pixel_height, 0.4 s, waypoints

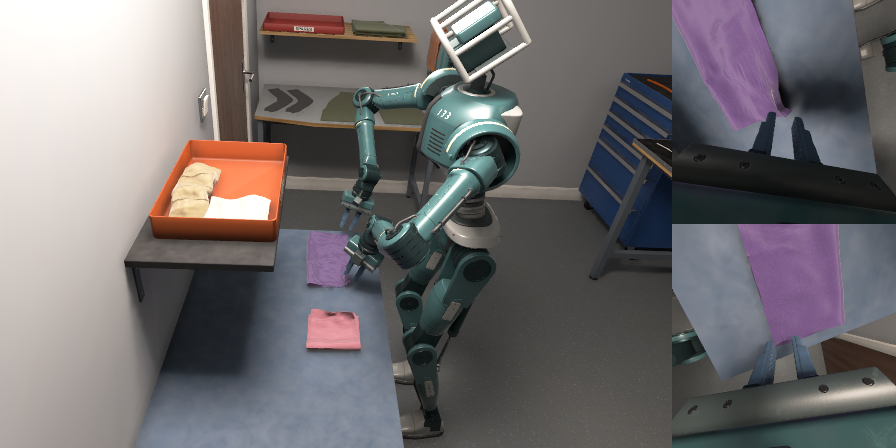R 95 979 1442, -31 94 -13, -95 -31 3, 24. L 105 977 1171, -31 95 9, 78 31 -54, 24. Base. Camera 1028, 3 56 83, 100 -6 0

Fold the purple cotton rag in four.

R348219072501497496500 L353268074499505496500 B500500500
